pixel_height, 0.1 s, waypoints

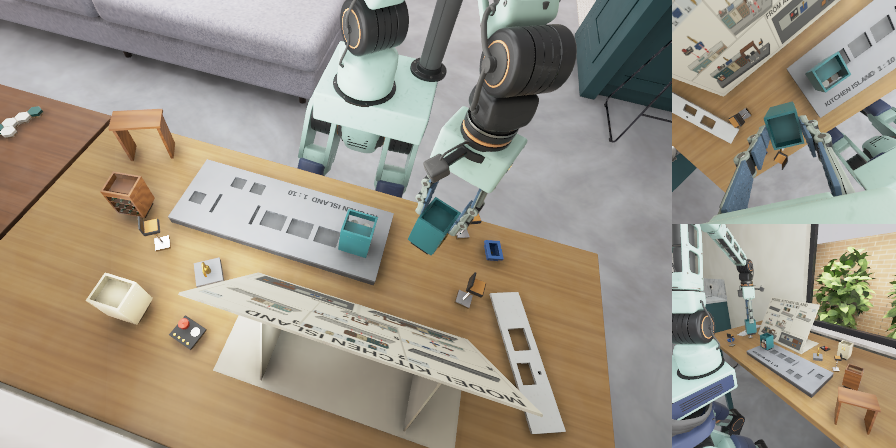R 206 496 336, 0 100 0, -78 0 62, 52. Base. Camera 679, 5 85 53, 100 -6 0

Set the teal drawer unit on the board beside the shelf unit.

R421194218500436500496 B500500500
